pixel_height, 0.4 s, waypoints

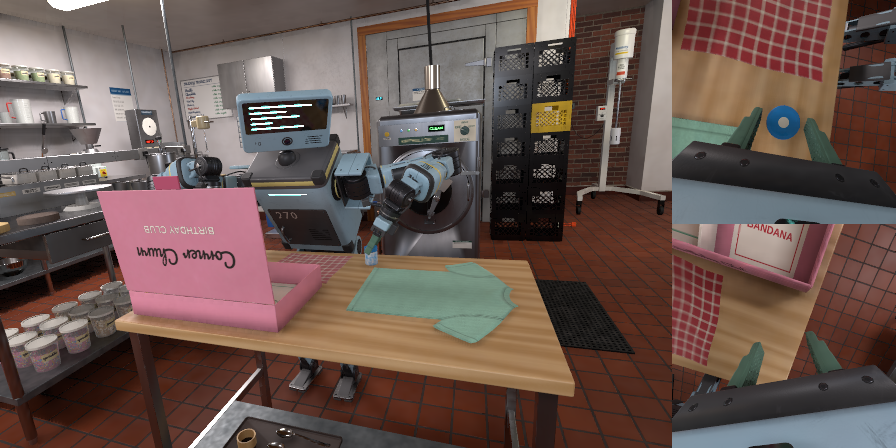R -440 284 1260, 4 98 -20, -98 0 -18, 60. L 89 378 1188, -46 87 17, 37 1 93, 60. Base. Camera 436, -2 24 97, 100 7 0

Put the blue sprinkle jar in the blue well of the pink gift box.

R215225151 L370247055500500500496 B500500500
